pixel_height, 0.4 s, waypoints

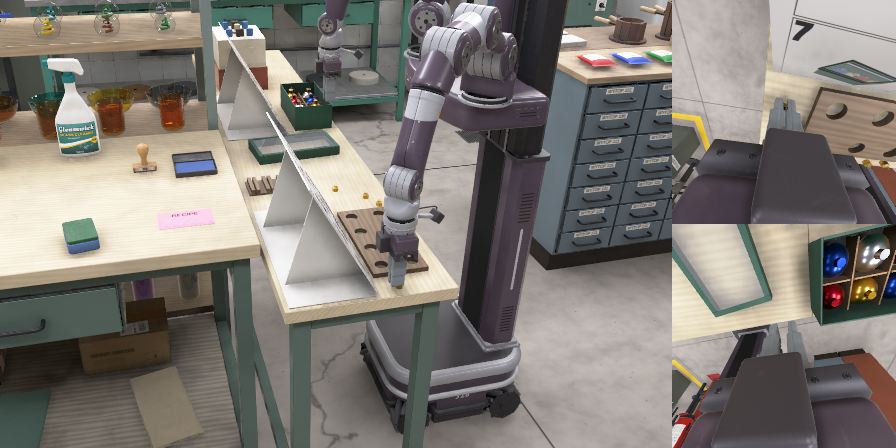R -5 709 2061, 0 100 1, -27 -1 96, 13. L 147 817 1221, 1 100 0, -27 0 96, 5. Base. Camera 841, 1 49 87, 100 -2 0

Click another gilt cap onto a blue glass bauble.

R328095132 L396271041500500500495 B500500500
